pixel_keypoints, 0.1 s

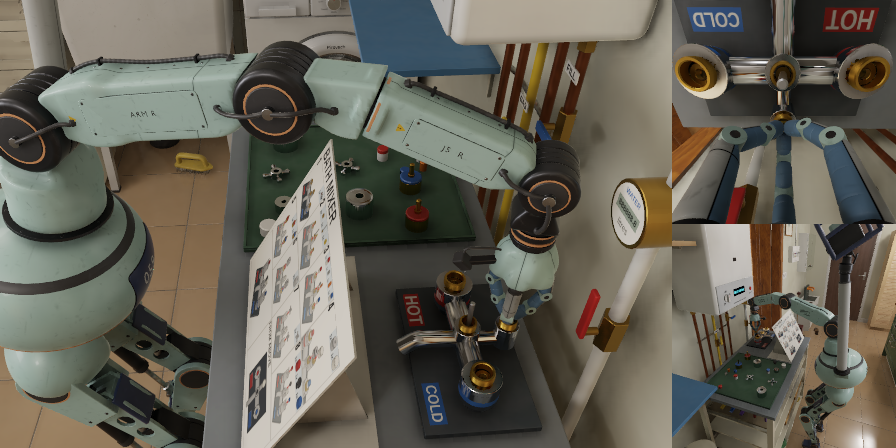R 260 132 945, -1 75 67, 43 -60 68, 2, tips 0 -9 145, 8 4 145, -8 5 144. Base. Camera 827, 0 -75 -66

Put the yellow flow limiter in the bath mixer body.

R688544500667648489675612511t500482501i515509501m485508501 B500500500
